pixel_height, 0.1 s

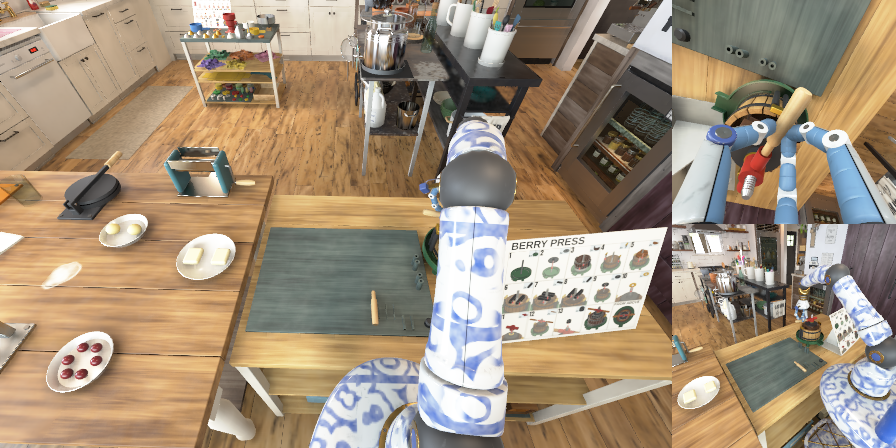R 312 590 589, 1 100 0, 21 0 98, 9, tips 0 -18 145, 6 8 143, -4 9 142. Base. Camera 796, 0 74 68, 100 0 0

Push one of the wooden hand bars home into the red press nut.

R443211206500500500510t500526484i475481476m523480477
